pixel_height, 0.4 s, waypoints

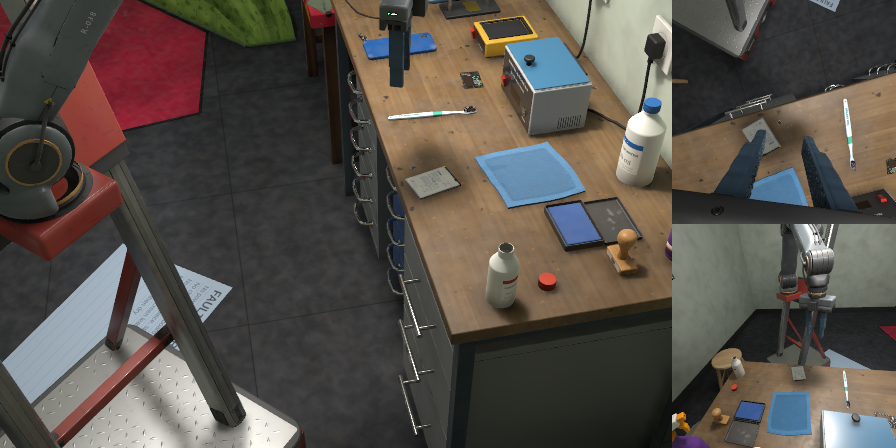R 75 841 1284, -1 100 -1, 25 1 97, 46. Camera 1058, -3 69 73, 100 5 0

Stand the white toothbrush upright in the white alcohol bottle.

R425073126501477500488
